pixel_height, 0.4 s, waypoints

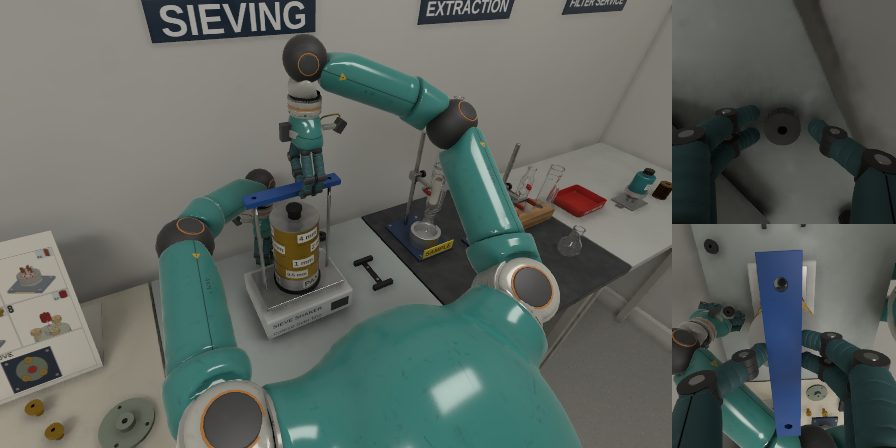R -50 389 605, -3 100 -3, 48 -1 -88, 24, tips 0 -21 145, 12 21 146, -12 21 147. L -168 709 739, 0 100 0, 7 0 100, 44, tips 0 31 145, 12 -30 147, -12 -30 146. Base. Camera 729, 2 63 78, 100 -4 0

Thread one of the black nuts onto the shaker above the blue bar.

R303185337500500500485t500517493i500485495m500486495 L267252021500501500501t500500500i500499500m500500500 B500500500
